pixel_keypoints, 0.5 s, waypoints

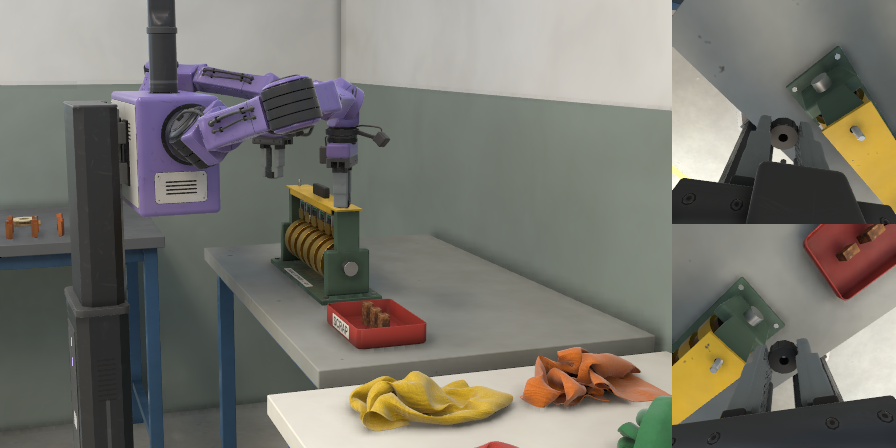R 13 -50 2028, 0 99 17, -20 17 -96, 27. L -163 -134 2496, 0 98 18, 84 10 -53, 27. Base. Camera 1356, 0 -98 -17

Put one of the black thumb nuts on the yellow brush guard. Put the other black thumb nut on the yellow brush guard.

R507357517502440512514443522 L454338488461409496448410480 B500500500
